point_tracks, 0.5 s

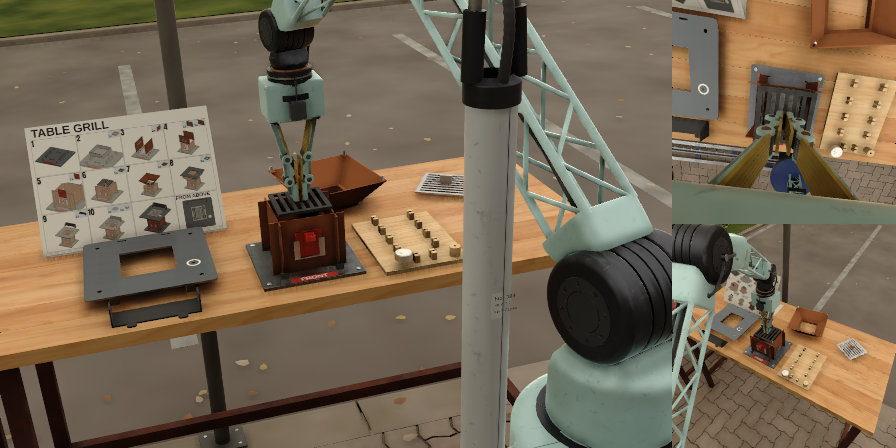R -79 -74 1807, 5 91 42, 96 -16 22, 5. Camera 852, -5 -90 -42
0: (293.4, 133.7, 1.756)
1: (291.8, 188.6, 1.804)
2: (303.5, 186.8, 1.810)

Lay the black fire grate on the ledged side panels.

0: (294.7, 143.9, 1.766)
1: (294.1, 198.3, 1.813)
2: (303.3, 196.9, 1.817)
